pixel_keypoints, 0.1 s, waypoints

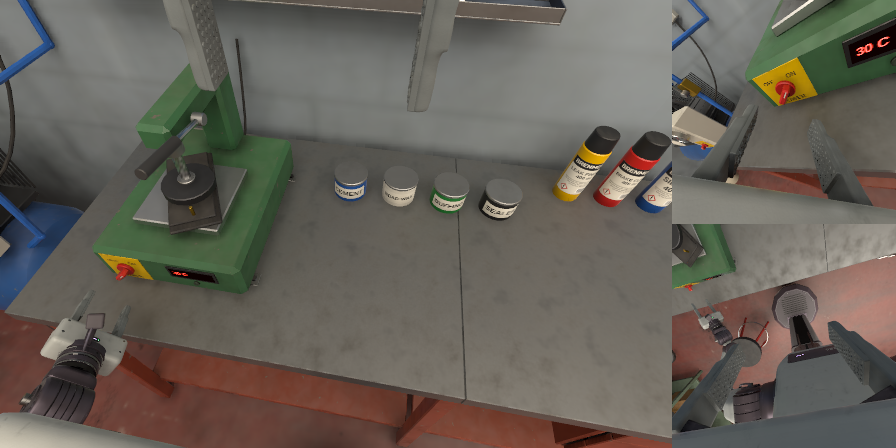R -13 -82 190, 0 62 78, 98 14 -11, 104. L -453 157 713, -21 -49 85, 70 53 48, 60. Camera 1605, 0 -62 -78

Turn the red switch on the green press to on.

R451039509 L250686501292628501252602501
